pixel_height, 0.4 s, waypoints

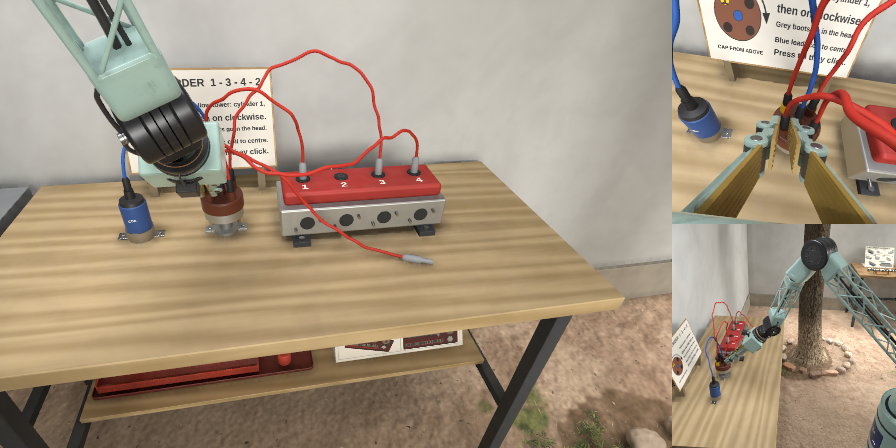R -256 424 718, -13 70 71, 98 0 18, 14. Base. Camera 569, 2 58 82, 100 -3 0

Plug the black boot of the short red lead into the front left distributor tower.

R206189136498500500486
